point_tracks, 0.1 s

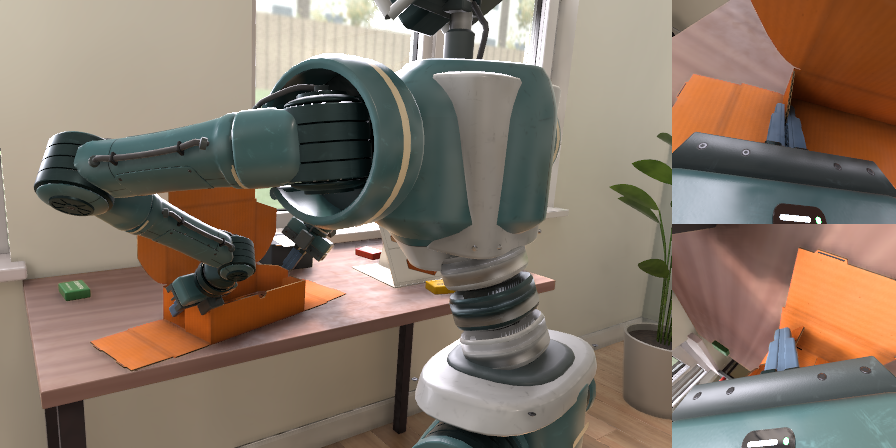R -122 111 1228, -59 80 11, 79 60 -14, 0. L -298 160 995, -64 50 59, 61 -14 78, 2. Base. Camera 410, 4 -98 -20
0: (313.0, 229.5, 1.214)
1: (279.6, 268.0, 1.229)
2: (286.2, 273.2, 1.226)
10: (208.8, 280.4, 0.924)
11: (182.3, 306.3, 1.003)
12: (172.5, 309.3, 0.986)
base: (0.000, 0.000, 0.000)

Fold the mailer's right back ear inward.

0: (311.1, 233.0, 1.174)
1: (277.6, 272.7, 1.194)
2: (285.1, 277.6, 1.197)
10: (209.1, 289.4, 0.925)
11: (180.2, 311.4, 1.005)
12: (171.3, 314.2, 0.989)
